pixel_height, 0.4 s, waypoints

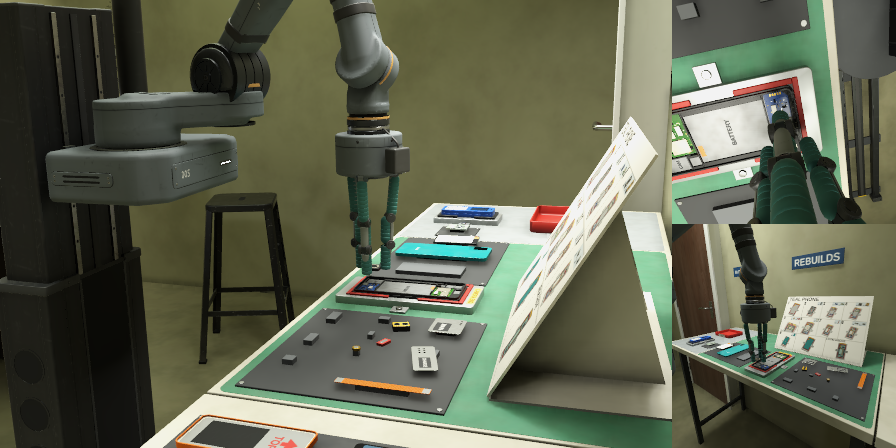R 46 309 1111, 0 100 -1, -98 0 -19, 29. Base. Camera 358, -1 22 98, 100 3 0

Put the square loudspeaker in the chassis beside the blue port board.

R371264043500501499497
